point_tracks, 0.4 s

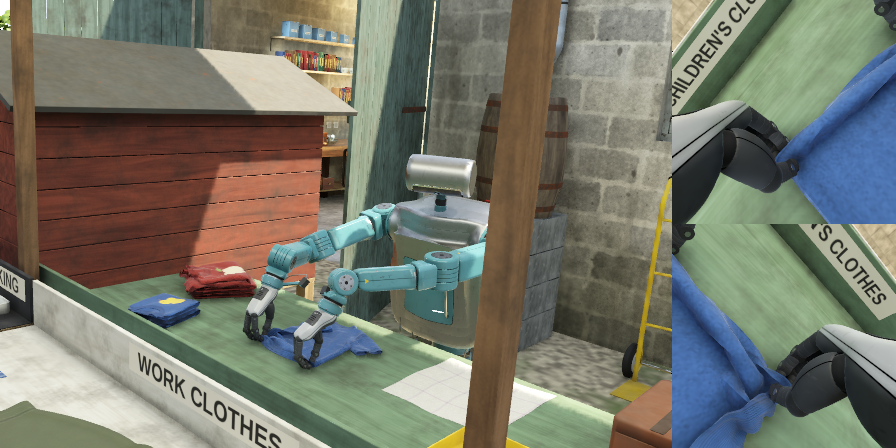R -206 310 1892, 2 95 30, -68 23 -70, 2, tips 16 41 121, 21 57 124, 4 60 124. L -66 351 1740, 5 96 28, 81 -20 55, 1, tips 17 -42 121, 21 -57 124, 4 -59 124. Base. Camera 718, 6 -98 -20
0: (258.5, 294.8, 1.856)
1: (263.6, 333.4, 1.900)
2: (257.6, 336.2, 1.884)
3: (0.016, 0.041, 0.121)
4: (0.021, 0.057, 0.124)
5: (0.004, 0.060, 0.124)
10: (306.2, 317.3, 1.706)
11: (312.5, 359.3, 1.746)
12: (305.6, 361.9, 1.734)
13: (0.017, -0.042, 0.121)
14: (0.021, -0.057, 0.124)
15: (0.004, -0.059, 0.124)
base: (0.000, 0.000, 0.000)

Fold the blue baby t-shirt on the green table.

0: (258.6, 295.2, 1.858)
1: (264.3, 333.5, 1.902)
2: (258.9, 336.1, 1.888)
3: (0.017, 0.053, 0.117)
4: (0.020, 0.048, 0.121)
5: (0.004, 0.054, 0.123)
10: (306.2, 317.7, 1.708)
11: (313.3, 359.4, 1.748)
12: (306.6, 362.0, 1.737)
13: (0.017, -0.054, 0.117)
14: (0.020, -0.047, 0.120)
15: (0.004, -0.054, 0.123)
